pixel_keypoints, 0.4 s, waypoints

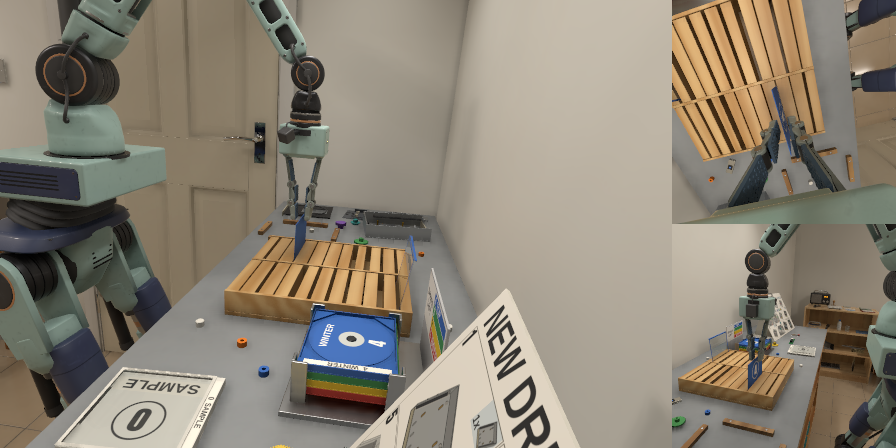R -76 -31 884, -7 95 30, -99 -11 9, 17. Base. Camera 1178, 7 -95 -29

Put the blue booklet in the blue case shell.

R467399501469481502460479501 B500500500
